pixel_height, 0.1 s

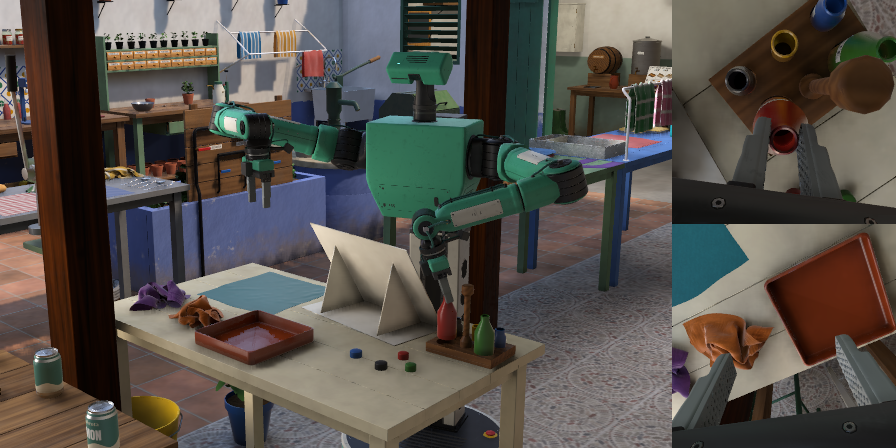R -219 510 2375, 1 100 1, 52 0 -85, 79. L 292 733 2186, 30 95 2, 5 0 -100, 21. Base. Camera 887, 0 24 97, 100 1 0

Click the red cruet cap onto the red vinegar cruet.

R258200377 L447297149500500500479 B500500500
